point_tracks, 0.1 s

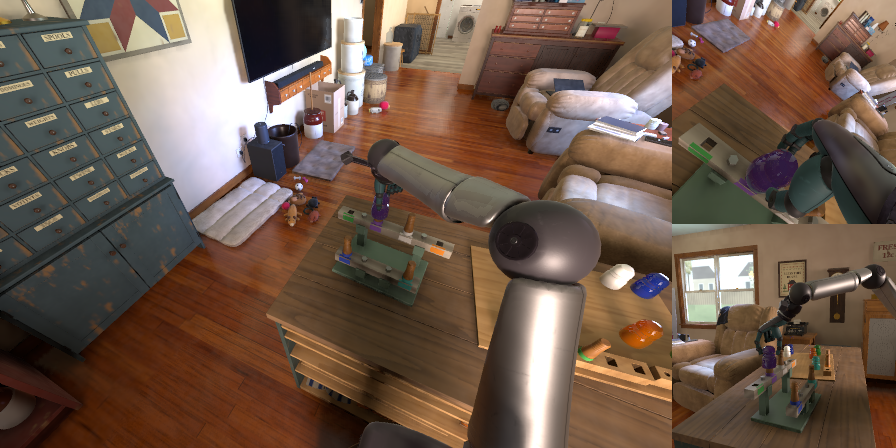R 141 -74 801, 1 72 69, 40 -63 66, 49, tips 14 14 124, 24 78 125, 6 77 125, -9 40 61, -21 40 54. Base. Camera 735, 0 -72 -69
0: (386.2, 164.3, 0.718)
1: (378.1, 205.5, 0.778)
2: (384.4, 192.6, 0.824)
3: (0.014, 0.014, 0.124)
4: (0.024, 0.078, 0.125)
5: (0.006, 0.077, 0.125)
6: (-0.009, 0.040, 0.061)
7: (-0.021, 0.040, 0.054)
base: (0.000, 0.000, 0.000)

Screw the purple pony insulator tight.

0: (385.8, 164.4, 0.716)
1: (384.6, 206.1, 0.775)
2: (377.6, 191.8, 0.824)
3: (0.014, 0.013, 0.124)
5: (0.006, 0.078, 0.125)
6: (-0.009, 0.040, 0.062)
7: (-0.021, 0.040, 0.057)
